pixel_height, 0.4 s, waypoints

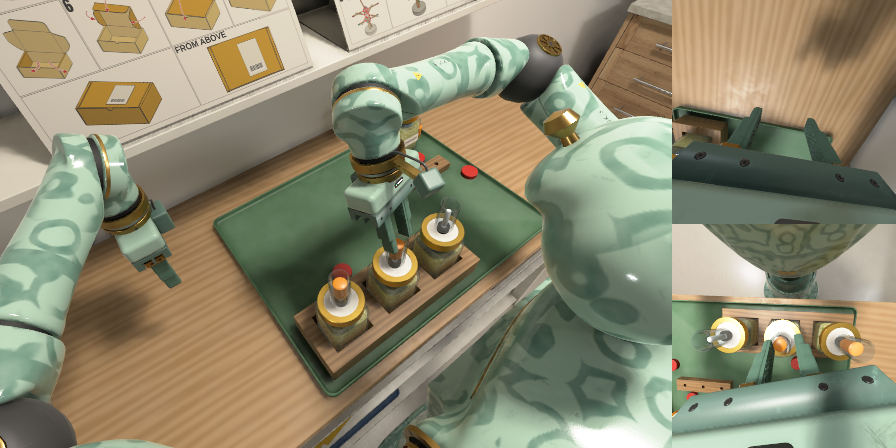R 75 439 314, 24 95 -20, -62 -1 -78, 29. L -294 482 300, -1 100 -1, -59 0 81, 60. Base. Camera 662, -3 79 61, 100 4 0

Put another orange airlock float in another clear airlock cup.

R393241222522501527500 L163264180
